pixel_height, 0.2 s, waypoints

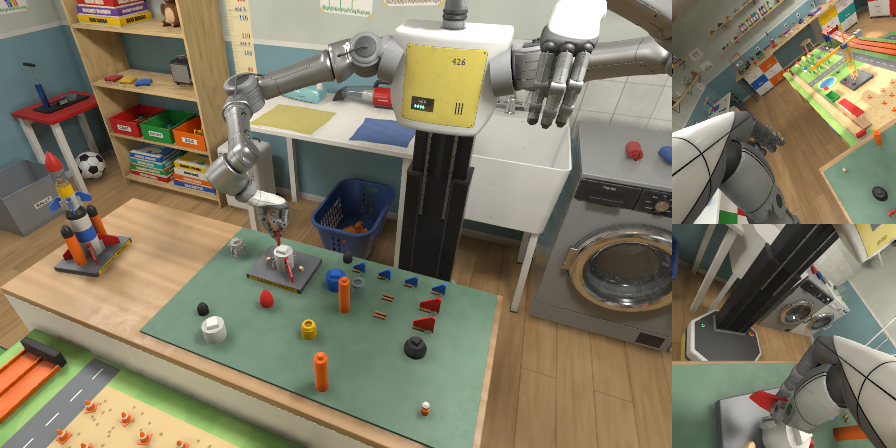R -178 727 950, 8 98 -18, 93 -1 37, 0, tips 17 42 134, 18 57 136, 7 49 67, -11 47 60. L 310 234 626, 0 100 0, 39 0 92, 104, tips 9 10 133, 25 -112 135, 6 -113 135, -11 -113 131. Base. Camera 830, -1 59 81, 100 1 0

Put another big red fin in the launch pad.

R276232103500500500501t501512496i502488496m500500501r500500500 L541101595500500500500 B500500500
